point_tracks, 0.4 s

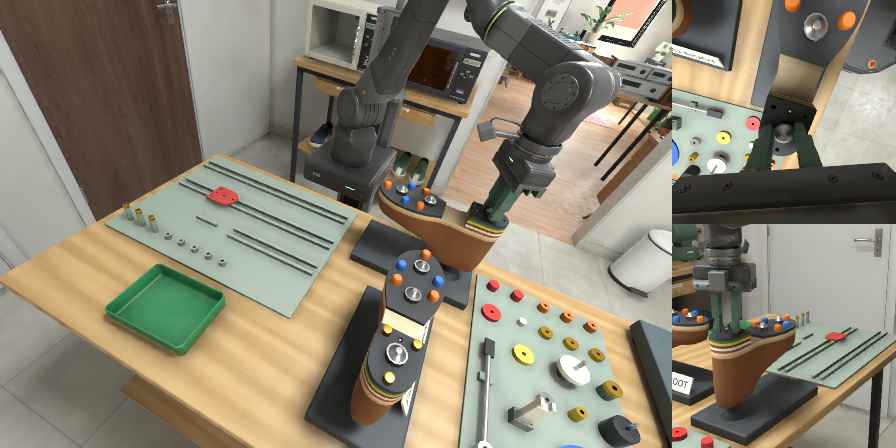R 305 -28 586, -16 73 66, 6 -66 75, 24. Base. Camera 541, 15 -73 -66
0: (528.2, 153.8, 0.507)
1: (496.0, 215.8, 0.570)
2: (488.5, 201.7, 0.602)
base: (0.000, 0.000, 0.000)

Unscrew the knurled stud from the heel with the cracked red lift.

0: (528.5, 153.0, 0.506)
1: (497.5, 210.7, 0.581)
2: (487.5, 205.4, 0.589)
